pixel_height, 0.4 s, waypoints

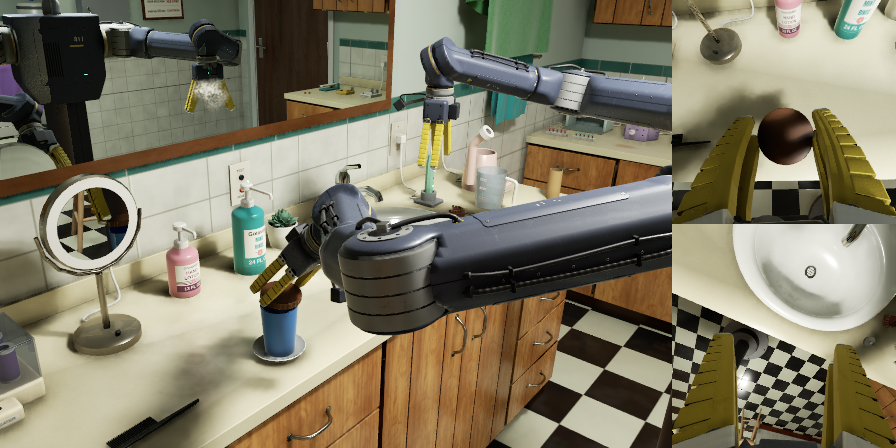R 242 399 1412, 0 100 0, 37 0 93, 110. L -104 527 1004, -51 76 41, 63 0 78, 71. Camera 668, 0 37 93, 100 -1 0

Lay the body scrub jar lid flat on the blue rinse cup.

R433160270 L276291130500500500480
